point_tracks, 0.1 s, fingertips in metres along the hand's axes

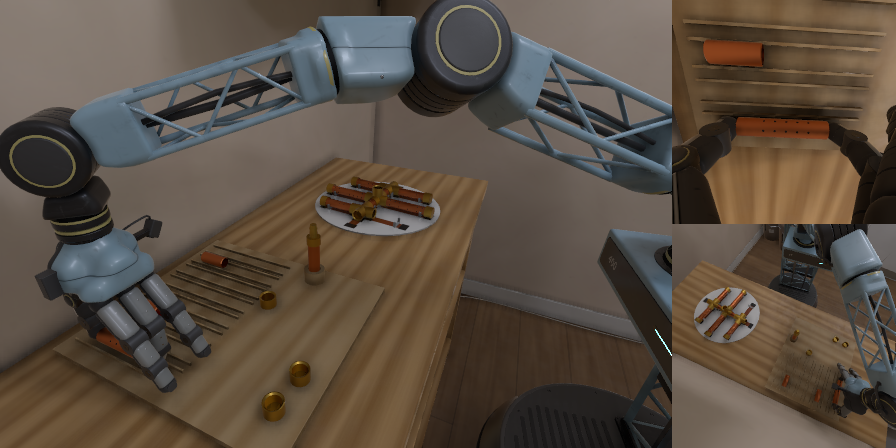R -302 165 533, 0 88 47, 90 20 -38, 99, tips 0 -64 176, 30 115 165, 0 59 178, -30 114 165. Base. Camera 437, 1 -88 -47
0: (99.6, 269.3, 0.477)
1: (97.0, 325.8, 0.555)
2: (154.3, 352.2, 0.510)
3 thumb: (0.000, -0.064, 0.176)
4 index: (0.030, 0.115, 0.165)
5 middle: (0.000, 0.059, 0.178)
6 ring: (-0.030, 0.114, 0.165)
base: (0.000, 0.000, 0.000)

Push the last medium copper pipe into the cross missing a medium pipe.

0: (121.1, 251.6, 0.470)
1: (119.4, 312.4, 0.547)
2: (170.7, 335.5, 0.506)
3 thumb: (0.000, -0.046, 0.176)
4 index: (0.030, 0.107, 0.170)
5 middle: (0.000, 0.034, 0.176)
6 ring: (-0.030, 0.106, 0.170)
